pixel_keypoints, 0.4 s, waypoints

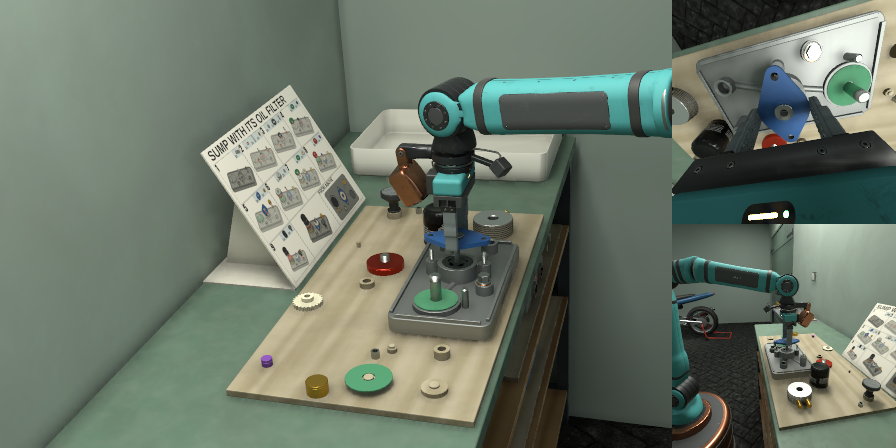R 205 17 1548, 10 91 41, -33 42 -85, 67. Camera 788, -10 -91 -41

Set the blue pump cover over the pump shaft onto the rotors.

R616426503623509500614537506
